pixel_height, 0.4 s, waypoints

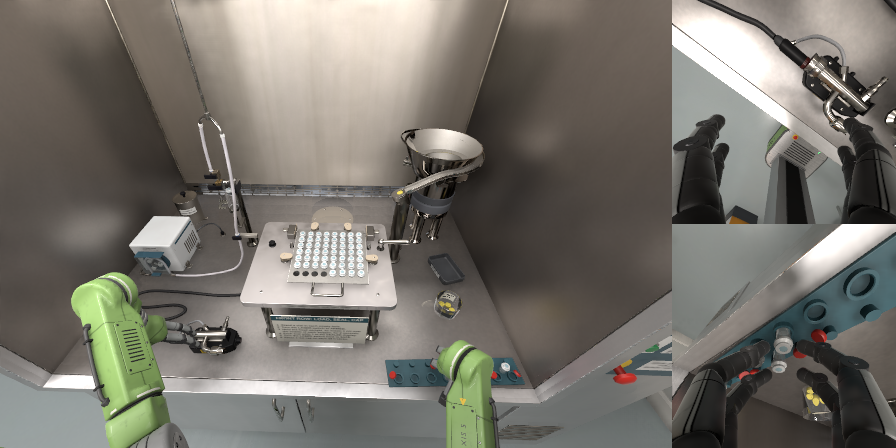R 322 780 295, 26 91 34, -80 1 60, 29, tips 18 -23 147, 18 22 147, -18 22 147, -18 -22 146. L -433 687 290, 0 100 0, 82 0 57, 126, tips 18 74 147, 18 -74 147, -18 -74 147, -18 74 147. Base. Head 0 41. Camera 830, 0 66 75, 100 0 0

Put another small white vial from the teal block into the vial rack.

R452367051501500501487t500509500i500491500m500492500r500508500 L162354143500500500500 B500500500
